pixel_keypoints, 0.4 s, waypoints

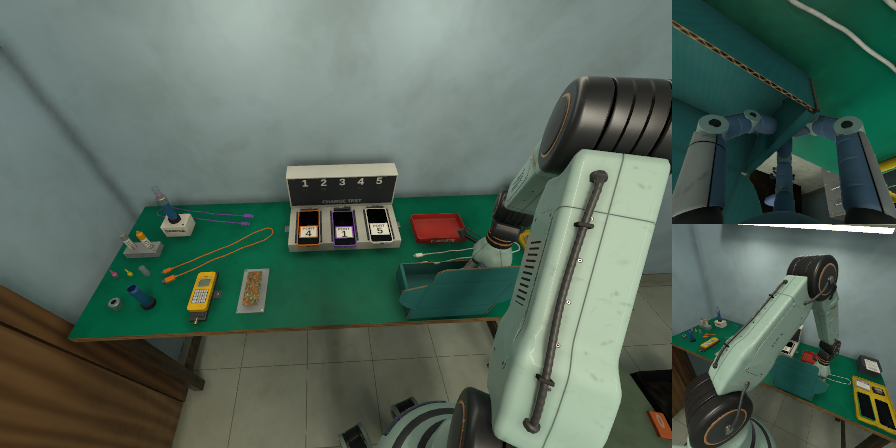R 404 160 769, 1 78 63, 99 -8 7, 9, tips 0 -16 132, 9 6 131, -9 6 131. Base. Camera 720, 0 -67 -74

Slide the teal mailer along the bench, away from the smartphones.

R701534506678580506685580505t500504498i500496499m501498499
